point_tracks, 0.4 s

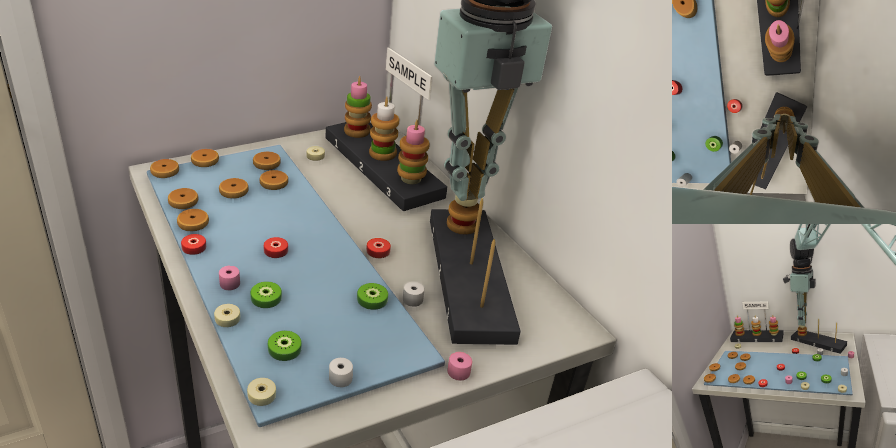R 191 -62 1042, -3 81 58, 96 -14 25, 14. Camera 659, 2 -81 -58
0: (480.7, 103.4, 0.972)
1: (457.6, 181.0, 1.038)
2: (479.1, 178.0, 1.046)

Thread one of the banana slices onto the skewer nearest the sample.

0: (479.1, 111.5, 0.979)
1: (456.6, 188.0, 1.045)
2: (478.0, 184.9, 1.053)
